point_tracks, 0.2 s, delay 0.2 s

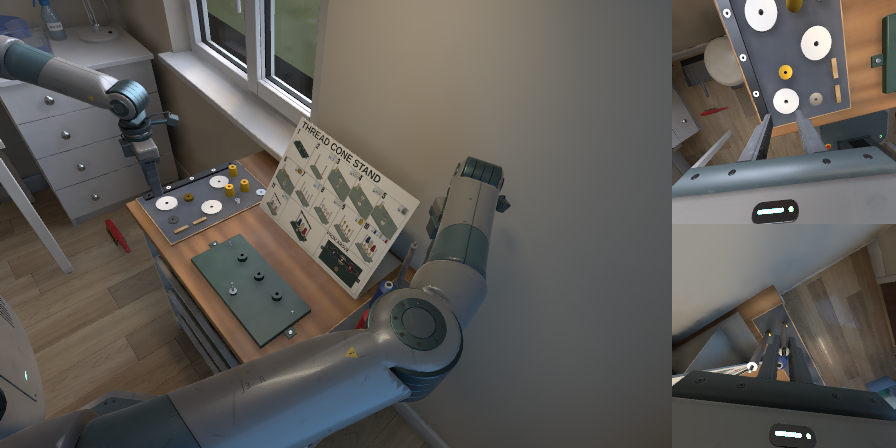R 208 103 809, -12 68 72, 10 73 -67, 15. L -503 -104 1007, -13 68 72, 58 64 -50, 43. Base. Camera 798, 13 -68 -72
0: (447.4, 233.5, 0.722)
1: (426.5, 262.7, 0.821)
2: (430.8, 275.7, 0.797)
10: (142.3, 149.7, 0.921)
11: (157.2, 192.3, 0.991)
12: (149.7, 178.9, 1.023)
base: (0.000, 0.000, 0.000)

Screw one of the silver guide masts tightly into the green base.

0: (457.1, 205.6, 0.669)
1: (434.0, 243.2, 0.762)
2: (437.4, 250.9, 0.748)
